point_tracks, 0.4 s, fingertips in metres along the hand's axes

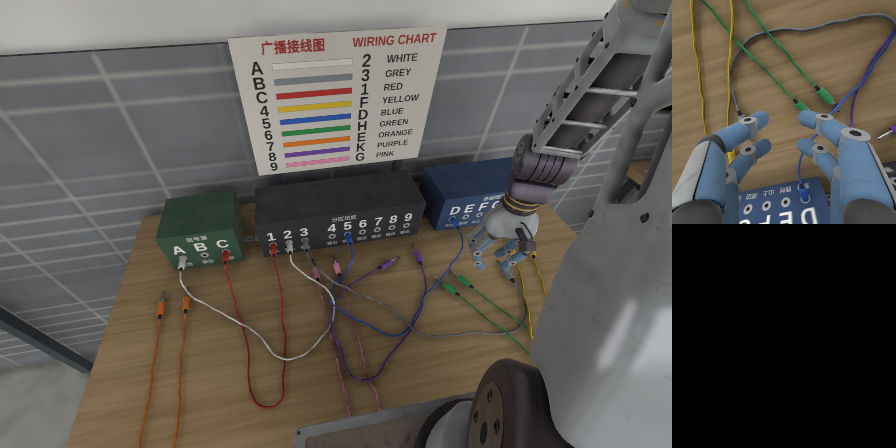R 343 75 677, 1 72 69, -100 -3 4, 32, tips 19 -24 147, 18 24 147, -18 24 147, -18 -24 147. Base. Head -10 47. Camera 637, 0 -68 -73
0: (511.0, 216.9, 0.594)
1: (501.7, 257.2, 0.676)
2: (477.9, 256.4, 0.678)
3 thumb: (0.019, -0.024, 0.147)
4 index: (0.018, 0.024, 0.147)
5 middle: (-0.018, 0.024, 0.147)
6 ring: (-0.018, -0.024, 0.147)
base: (0.000, 0.000, 0.000)
head: (-0.171, 0.816)

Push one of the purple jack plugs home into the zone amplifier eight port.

0: (477.2, 214.1, 0.600)
1: (471.3, 257.0, 0.677)
2: (447.2, 250.9, 0.689)
